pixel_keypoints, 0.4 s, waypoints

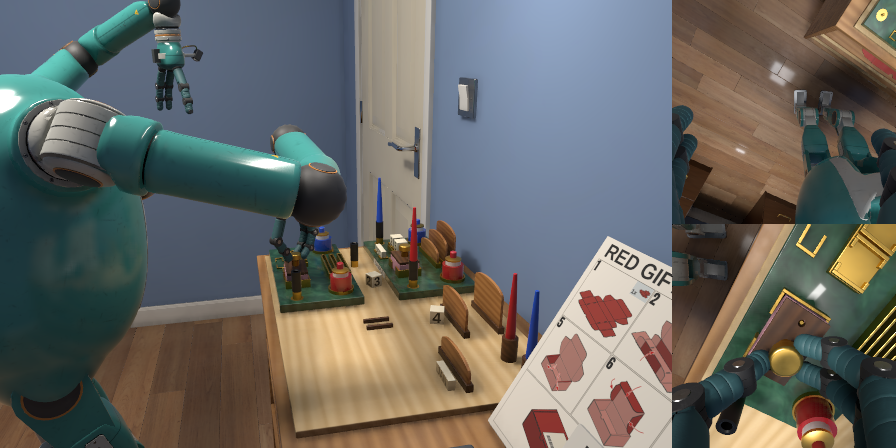R -88 61 1156, 2 95 31, 70 -24 67, 16, tips 0 -18 145, 12 15 146, -12 15 146. L -389 -287 1328, 3 95 30, 62 22 -75, 126, tips 0 75 145, 12 -74 147, -12 -74 147. Base. Camera 507, -3 -95 -31

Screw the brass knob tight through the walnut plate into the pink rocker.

R455460502454541513463541491t500510496i500493498m500493497 L335247500 B500500500
